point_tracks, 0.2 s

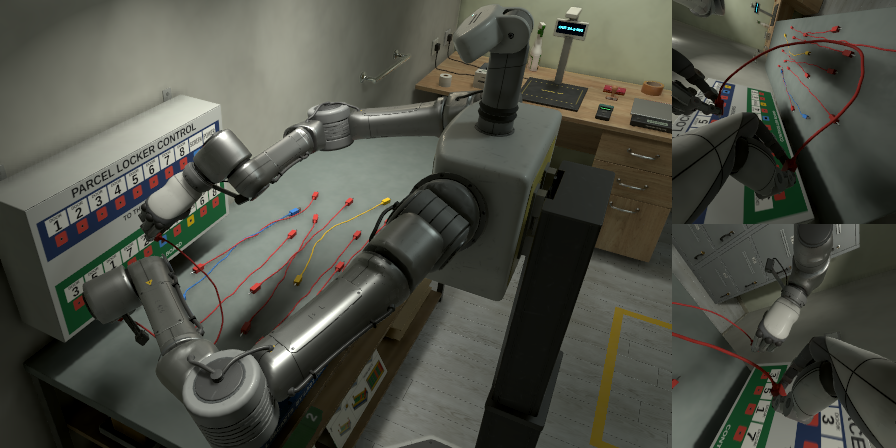R -372 19 1217, -52 47 71, -55 44 -70, 3, tips 16 37 134, 18 63 135, 7 49 68, -11 46 60. L -438 178 1187, -59 52 62, -37 52 -77, 2, tips 16 -38 134, 18 -64 135, 7 -49 67, -11 -46 61. Base. Camera 1028, 3 -83 -56
0: (173.5, 203.4, 1.132)
1: (158.4, 229.8, 1.225)
2: (150.0, 234.9, 1.209)
3: (0.016, 0.037, 0.134)
4: (0.018, 0.063, 0.135)
5: (0.007, 0.049, 0.068)
6: (-0.011, 0.046, 0.060)
10: (139.2, 284.9, 1.112)
11: (112.8, 315.5, 1.179)
12: (120.0, 308.5, 1.196)
13: (0.016, -0.038, 0.134)
14: (0.018, -0.064, 0.135)
15: (0.007, -0.049, 0.067)
16: (-0.011, -0.046, 0.061)
base: (0.000, 0.000, 0.000)

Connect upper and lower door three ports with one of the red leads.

0: (156.4, 192.2, 1.133)
1: (138.1, 219.9, 1.220)
2: (130.9, 224.3, 1.205)
3: (0.018, 0.053, 0.129)
4: (0.020, 0.047, 0.129)
5: (0.007, 0.049, 0.067)
10: (126.6, 286.3, 1.132)
11: (102.7, 312.9, 1.205)
12: (109.8, 306.9, 1.219)
13: (0.018, -0.055, 0.128)
14: (0.020, -0.049, 0.129)
